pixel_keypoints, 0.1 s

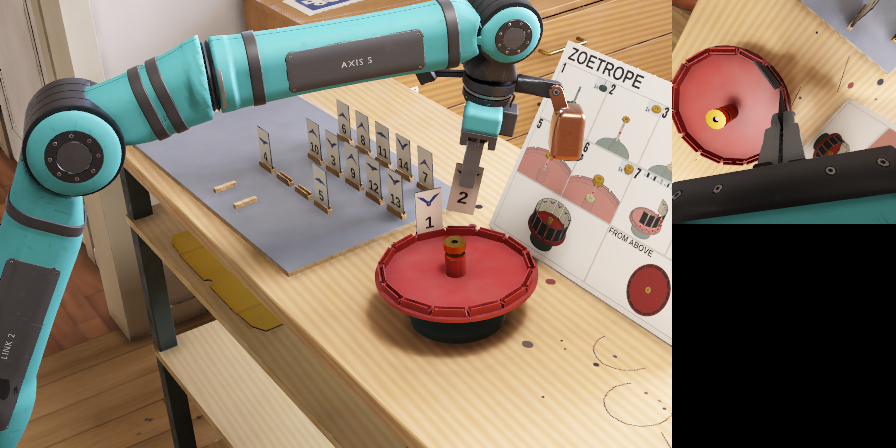R 180 -64 1523, -13 84 53, 15 -51 85, 1. Camera 888, -8 -86 -51

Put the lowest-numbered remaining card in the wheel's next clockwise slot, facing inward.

R647331507630452508631444506
